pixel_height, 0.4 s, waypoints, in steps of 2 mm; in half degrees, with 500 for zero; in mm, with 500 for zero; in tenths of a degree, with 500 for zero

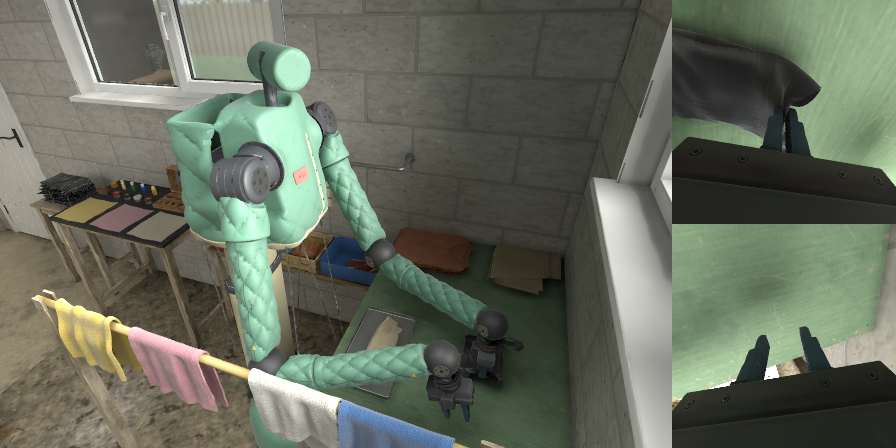R 266 1032 662, 25 96 -10, 89 -27 -36, 41. L 402 1112 854, 0 100 -1, -38 -1 -93, 6. Base. Camera 1974, -3 53 85, 100 6 0

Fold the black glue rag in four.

R456413471500500500500 L483360443489500504498 B500500500
